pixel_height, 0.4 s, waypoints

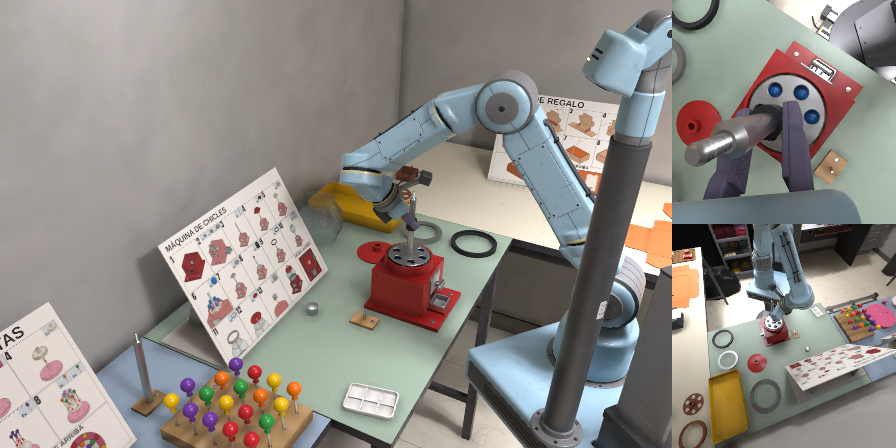R 174 696 1196, 62 76 18, 27 0 -96, 23. Base. Camera 918, 0 50 86, 100 0 0

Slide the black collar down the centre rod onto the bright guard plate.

R411239179500499500478 B500500500
